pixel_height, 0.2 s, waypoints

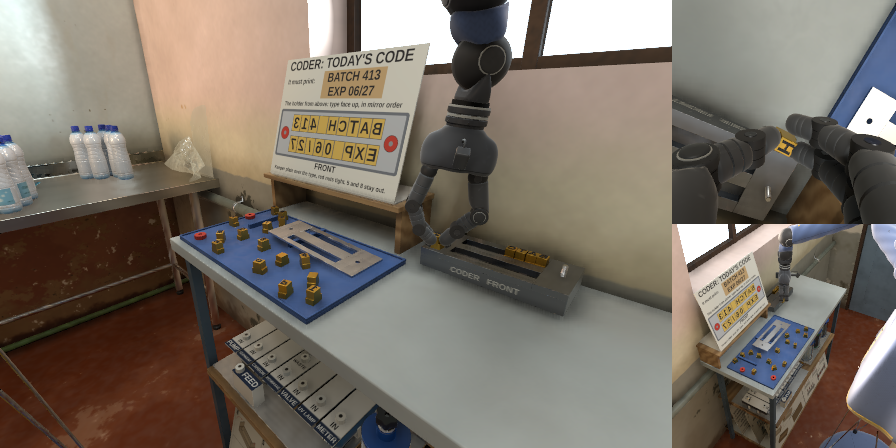R 170 225 523, -12 99 3, -93 -12 34, 7, tips 0 -15 176, 15 11 176, -15 18 178. Base. Camera 320, -1 36 93, 100 2 0

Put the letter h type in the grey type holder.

R457228098505543500493t500505498i500500500m500490497 B500500500
